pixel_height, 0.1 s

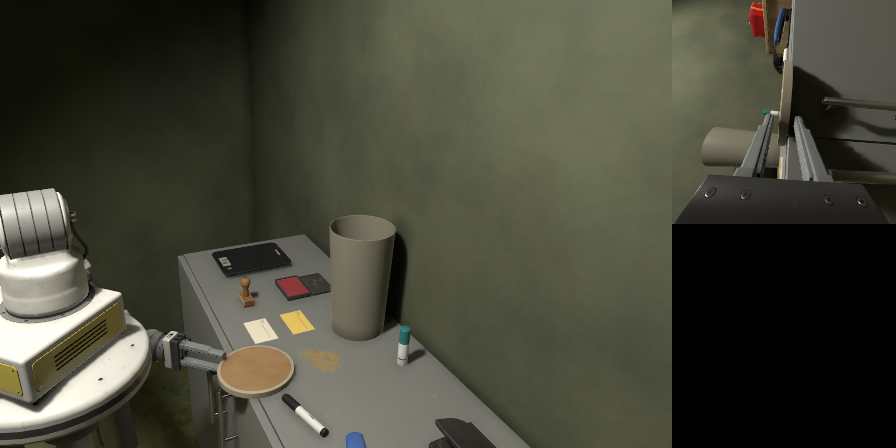R -243 776 1022, 95 1 -30, -1 100 0, 30. Camera 783, 1 38 92, 100 -3 0

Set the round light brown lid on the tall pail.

R219361008500500500470
